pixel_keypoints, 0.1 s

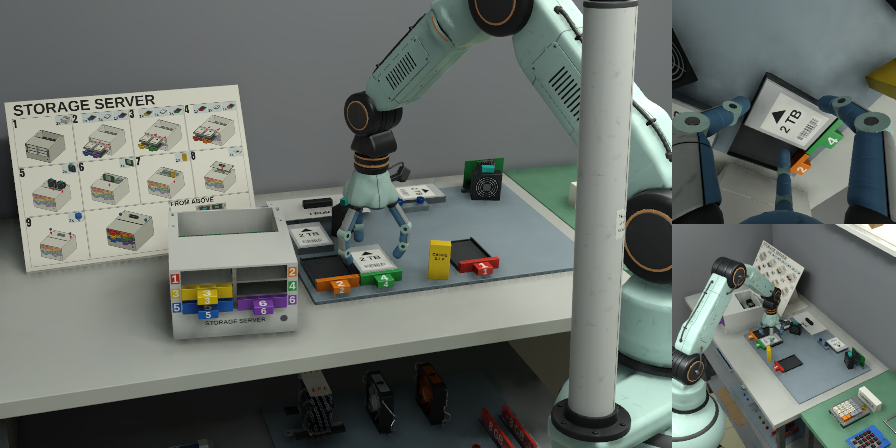R 57 41 1605, -2 91 42, 30 40 -86, 87, tips 0 -51 146, 45 25 147, -45 26 146. Base. Camera 763, 2 -90 -43

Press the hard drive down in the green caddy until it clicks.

R533440500520514502541554499t500501500i499500500m500500500 B500500500
